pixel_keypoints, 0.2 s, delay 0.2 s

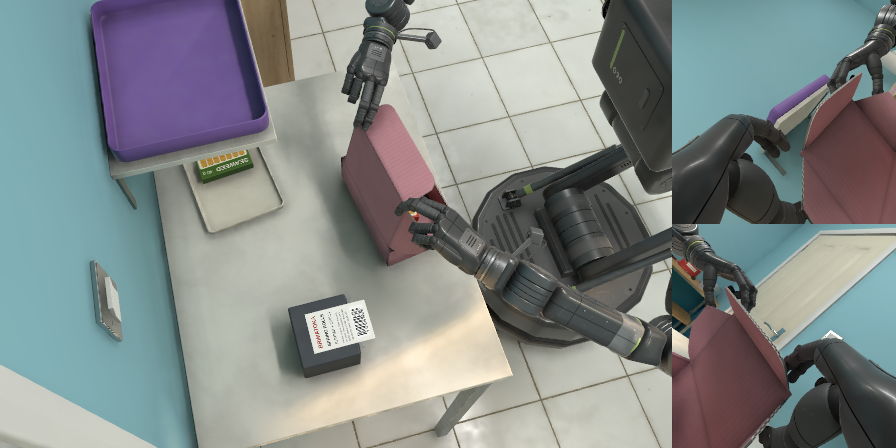R 50 -200 1257, -30 88 35, -5 36 -93, 58, tips 15 10 125, 24 83 126, 7 83 125, -10 40 66, -22 39 59. L 132 2 1152, -73 -7 68, 42 73 53, 59, tips 16 -10 125, 24 -84 125, 6 -85 125, -10 -41 66, -22 -39 60. Base. Camera 1249, -2 -44 -90

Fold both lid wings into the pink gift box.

R546249500526337492525346508t501505499i500495500m500496500r500500495l501500496 L642501508590514510571468502t499502499i500500500m501500500r500500500l500500500 B500500500
